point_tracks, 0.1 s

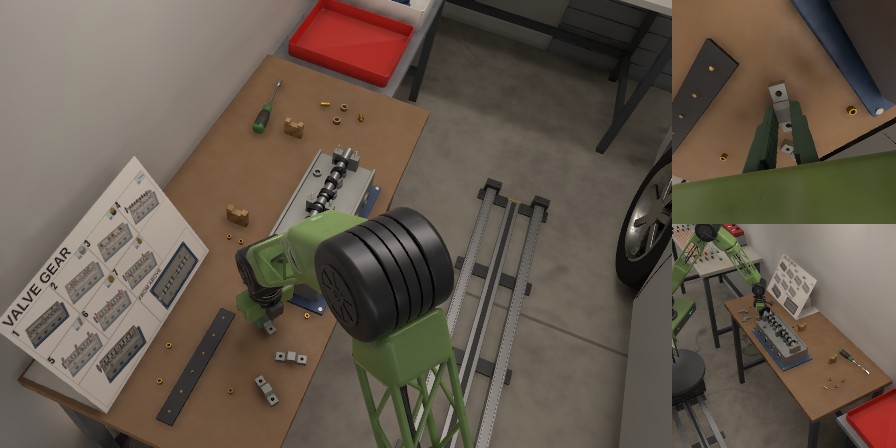R -156 213 1288, -10 58 81, 78 -45 42, 17. Base. Camera 1205, 11 -58 -81
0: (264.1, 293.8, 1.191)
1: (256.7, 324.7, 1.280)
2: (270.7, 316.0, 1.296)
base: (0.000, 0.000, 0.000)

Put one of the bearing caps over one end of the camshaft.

0: (264.7, 285.6, 1.166)
1: (259.0, 316.6, 1.257)
2: (269.7, 310.0, 1.269)
